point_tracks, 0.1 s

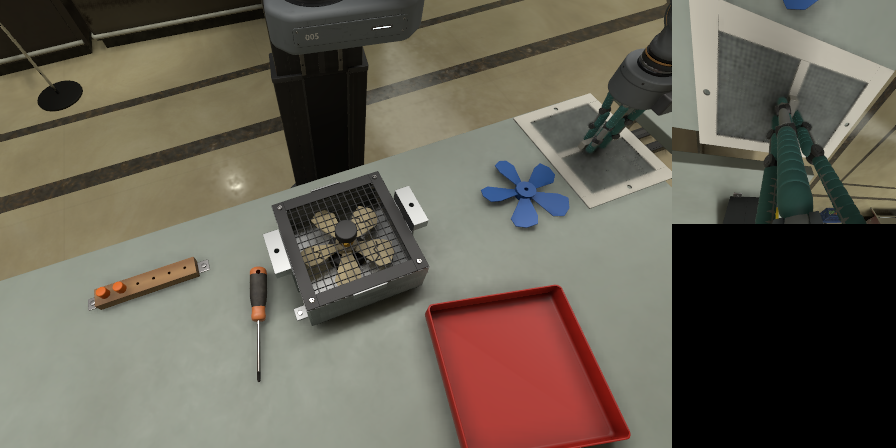R 579 -184 850, 4 50 87, -98 -13 12, 22. Base. Camera 687, -4 -50 -86
0: (628.3, 98.5, 0.746)
1: (604.7, 141.5, 0.847)
2: (584.5, 139.6, 0.852)
base: (0.000, 0.000, 0.000)

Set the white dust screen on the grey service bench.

0: (628.0, 98.9, 0.747)
1: (611.3, 142.5, 0.846)
2: (577.6, 139.2, 0.855)
